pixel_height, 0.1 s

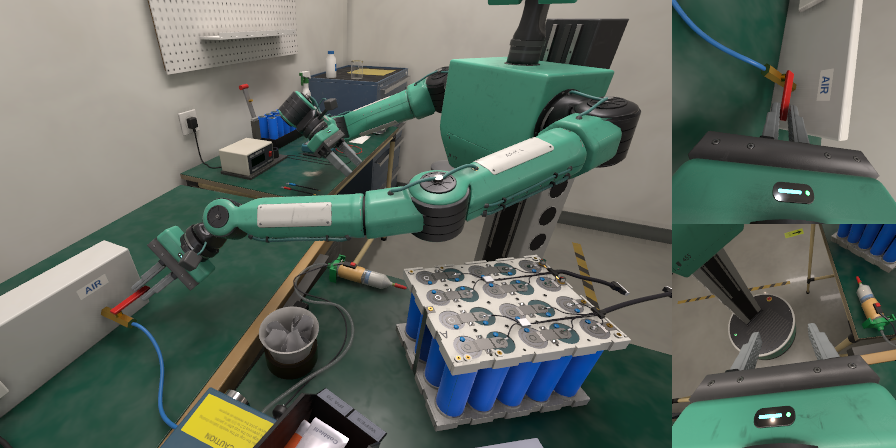R 42 338 847, 71 64 -29, -39 1 -92, 69. L -360 431 467, -78 56 -28, -63 -73 26, 13. Camera 505, 0 53 85, 100 0 0

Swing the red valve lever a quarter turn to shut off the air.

R350166165500500500500 L139286074501500502487
